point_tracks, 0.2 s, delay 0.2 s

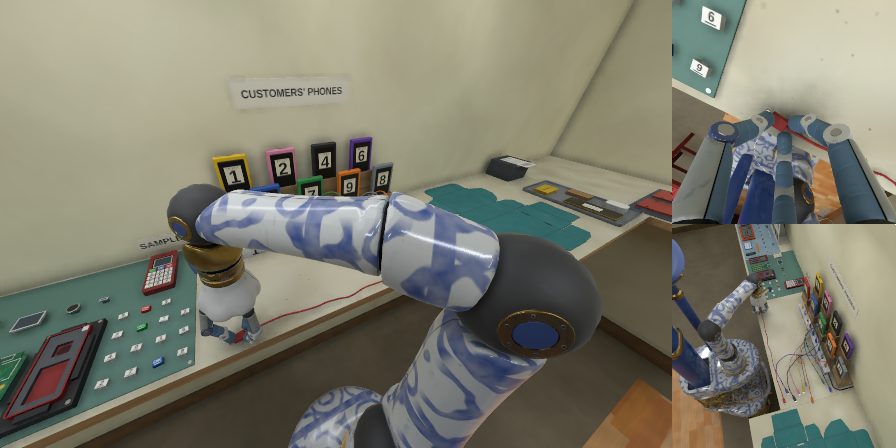R -173 197 414, -5 83 56, 90 -21 39, 16, tips 0 -20 149, 11 7 147, -12 7 147. Base. Head -26 35. Camera 418, 0 -82 -57
0: (227.3, 285.6, 0.347)
1: (231.0, 333.3, 0.407)
2: (251.6, 325.6, 0.421)
3: (0.000, -0.020, 0.149)
4: (0.011, 0.007, 0.147)
5: (-0.012, 0.007, 0.147)
base: (0.000, 0.000, 0.000)
head: (-0.456, 0.607)

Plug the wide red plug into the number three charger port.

0: (228.3, 287.7, 0.350)
1: (237.9, 332.7, 0.414)
2: (249.2, 328.3, 0.422)
3: (0.000, -0.007, 0.147)
4: (0.011, 0.006, 0.147)
5: (-0.011, 0.006, 0.146)
